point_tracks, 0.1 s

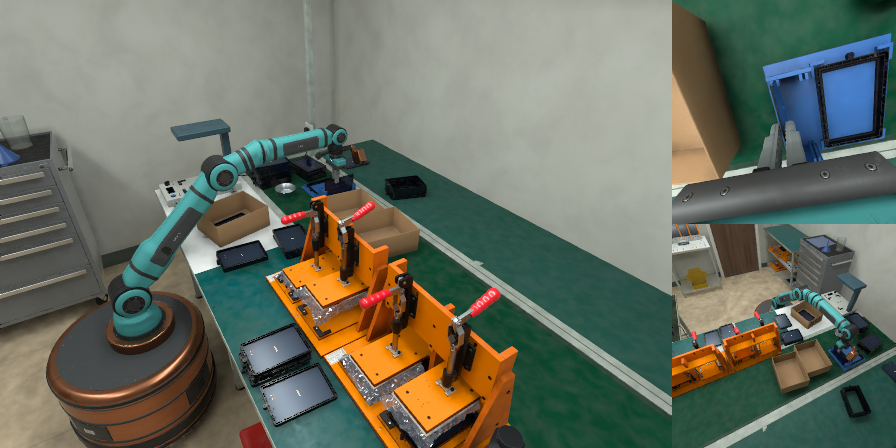R -1 -211 1935, 0 84 54, -51 -46 73, 7. Base. Camera 967, -1 -84 -54
0: (334.7, 155.4, 1.870)
1: (336.3, 179.9, 1.925)
2: (333.4, 177.7, 1.945)
base: (0.000, 0.000, 0.000)

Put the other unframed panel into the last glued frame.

0: (334.7, 155.4, 1.870)
1: (335.9, 179.6, 1.928)
2: (333.8, 178.0, 1.942)
